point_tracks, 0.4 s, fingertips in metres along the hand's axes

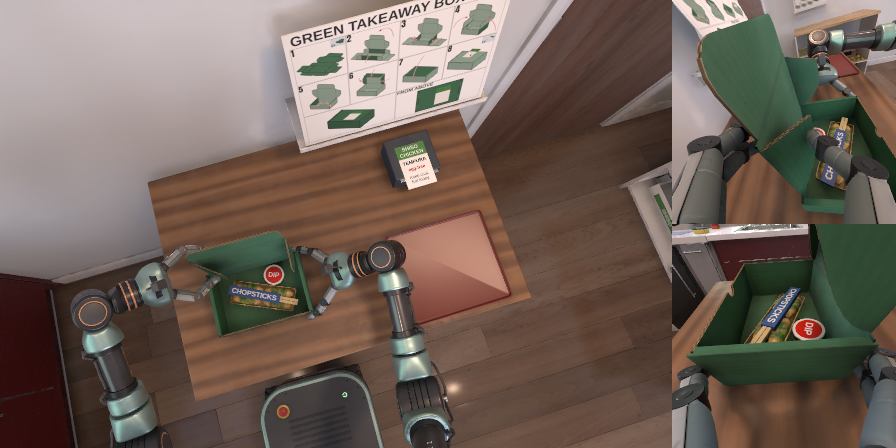R -80 145 1101, -83 32 46, -25 -95 20, 126, tips 0 -83 140, 12 84 140, -12 82 141. L -278 90 966, 81 -31 50, 31 95 9, 43, tips 0 33 146, 12 -27 147, -12 -27 146. Base. Camera 1147, 0 -21 -98
0: (343.2, 268.5, 1.046)
1: (309.7, 310.5, 1.086)
2: (296.0, 253.2, 1.116)
3 thumb: (0.000, -0.083, 0.140)
4 index: (0.012, 0.084, 0.140)
5 middle: (-0.012, 0.082, 0.141)
10: (151.3, 285.6, 0.906)
11: (212.1, 277.8, 0.969)
12: (202.4, 250.9, 0.963)
13 thumb: (0.000, 0.033, 0.146)
14 index: (0.012, -0.027, 0.147)
15 middle: (-0.012, -0.027, 0.146)
base: (0.000, 0.000, 0.000)

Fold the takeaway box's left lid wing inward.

0: (343.2, 268.4, 1.046)
1: (309.9, 310.6, 1.087)
2: (295.9, 253.3, 1.116)
3 thumb: (0.000, -0.070, 0.146)
4 index: (0.012, 0.073, 0.145)
5 middle: (-0.012, 0.067, 0.147)
10: (144.1, 284.9, 0.898)
11: (205.6, 273.7, 0.957)
12: (196.3, 248.9, 0.938)
13 thumb: (0.000, 0.029, 0.145)
14 index: (0.012, -0.030, 0.147)
15 middle: (-0.012, -0.030, 0.146)
